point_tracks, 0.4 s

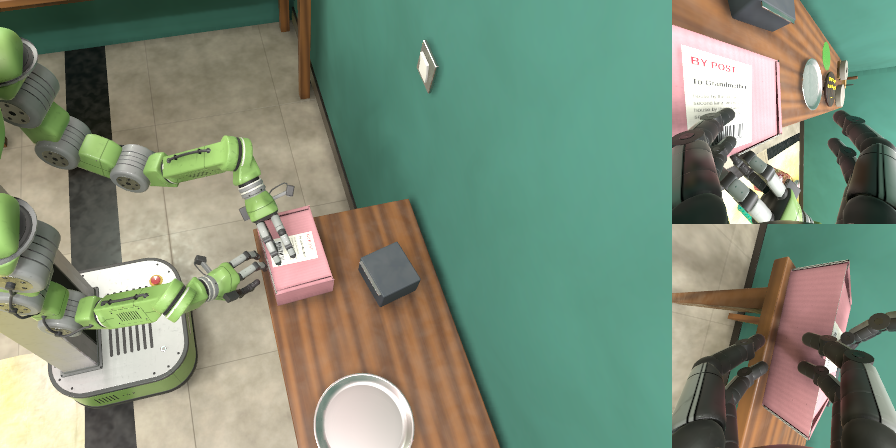R -204 118 1386, 58 -19 79, 47 -71 -52, 41, tips 18 -28 147, 18 28 147, -18 24 145, -18 -28 146. L -127 64 1301, 41 89 20, 16 14 -98, 110, tips 18 63 147, 18 -63 146, -18 -66 146, -18 63 147. Base. Camera 2104, 5 -48 -88
0: (218.9, 282.6, 1.291)
1: (249.8, 277.3, 1.402)
2: (259.2, 261.3, 1.370)
3: (0.018, -0.028, 0.147)
4: (0.018, 0.028, 0.147)
5: (-0.018, 0.024, 0.145)
6: (-0.018, -0.028, 0.146)
10: (259.4, 204.6, 1.278)
11: (283.4, 255.2, 1.238)
12: (280.0, 244.8, 1.365)
13: (0.018, 0.063, 0.147)
14: (0.018, -0.063, 0.146)
15: (-0.018, -0.066, 0.146)
16: (-0.018, 0.063, 0.147)
base: (0.000, 0.000, 0.000)

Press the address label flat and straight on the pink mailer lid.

0: (209.4, 296.3, 1.248)
1: (240.6, 288.7, 1.360)
2: (250.3, 272.6, 1.329)
5: (-0.018, 0.030, 0.147)
10: (253.0, 187.0, 1.266)
11: (279.8, 236.3, 1.228)
12: (276.5, 227.0, 1.355)
15: (-0.018, -0.068, 0.145)
